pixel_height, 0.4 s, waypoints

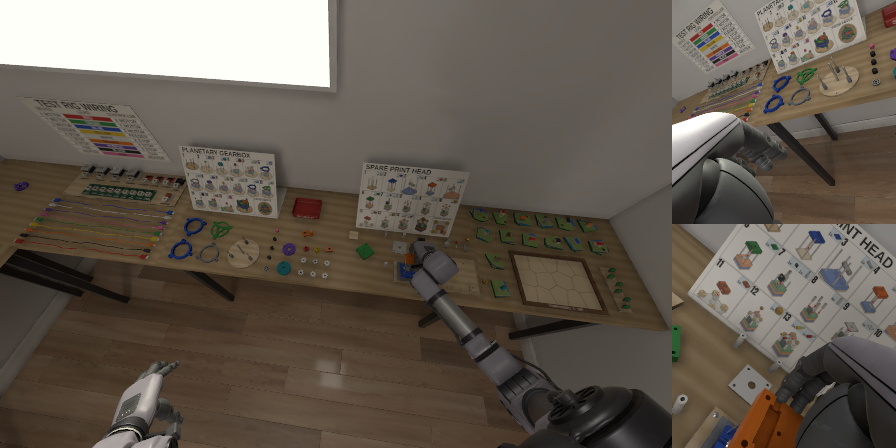R 291 834 360, 0 100 0, 10 0 99, 53, tips 15 12 124, 24 81 125, 5 80 125, -14 80 122, -34 75 110. L -381 690 -34, 0 100 0, 47 0 -88, 96, tips 15 12 123, 26 -105 124, 5 -106 125, -16 -106 122, -40 -102 103. Base. Head -28 58. Camera 961, 0 85 53, 100 0 0

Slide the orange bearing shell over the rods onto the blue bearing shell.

R414260124501497501486t501518497i499490499m500494499r500498500l500500500 L174390271 B500500500
